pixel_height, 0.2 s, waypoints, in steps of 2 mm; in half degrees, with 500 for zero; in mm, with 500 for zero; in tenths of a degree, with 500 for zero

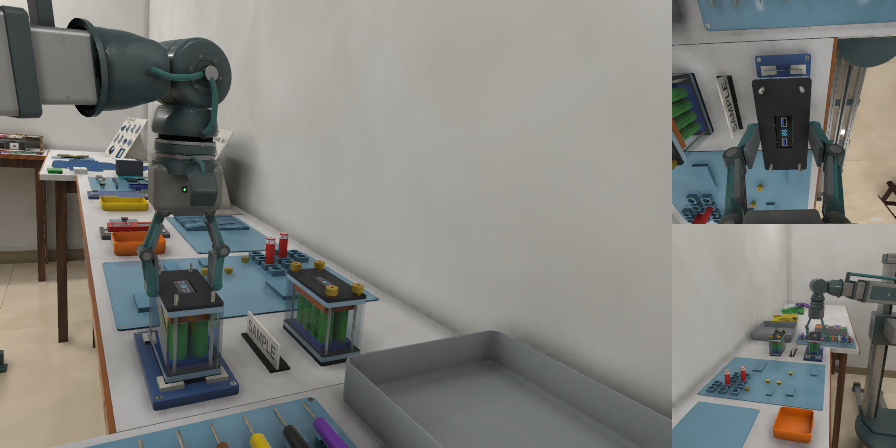R -158 181 509, 1 100 1, -87 2 -49, 57. Base. Camera 1086, 2 19 98, 100 -9 0

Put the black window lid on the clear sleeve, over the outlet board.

R183280452500500500515 B500500500
